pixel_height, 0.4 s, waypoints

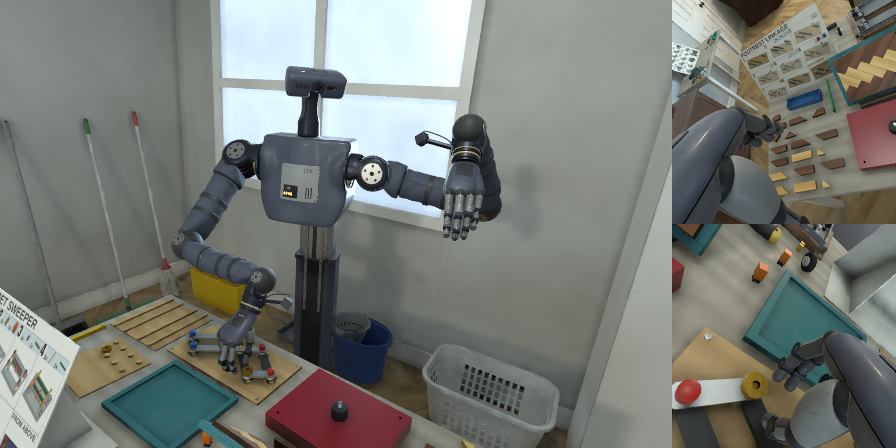R -212 672 867, 1 100 -1, -55 0 -84, 31, tips 15 24 124, 24 70 125, 6 68 125, -10 40 66, -21 39 60. L 261 246 812, 0 100 0, 27 0 96, 96, tips 15 12 123, 21 -106 124, 4 -106 125, -13 -107 122, -28 -104 102. Base. Camera 718, 2 30 95, 100 -6 0

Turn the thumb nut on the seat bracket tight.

R246373045501500500501t500500500i500499500m500501500r500500499l500500500 L450225470500500500500
